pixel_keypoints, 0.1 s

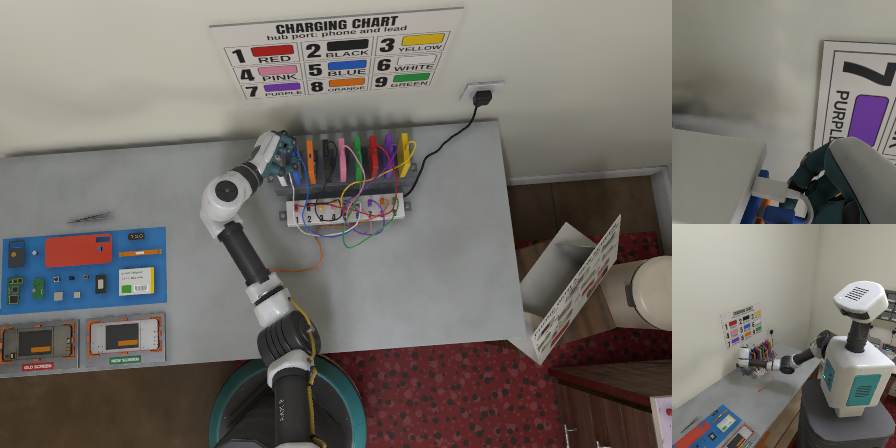R -83 -157 1132, 80 -3 60, -10 -99 9, 1, tips 16 35 106, 19 56 108, 7 45 63, -10 43 56, -22 42 51. Base. Camera 2091, -1 -17 -99

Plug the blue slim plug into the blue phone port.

R413389503462399502462390502t503513493i502487492m500499501r500500500l500500500
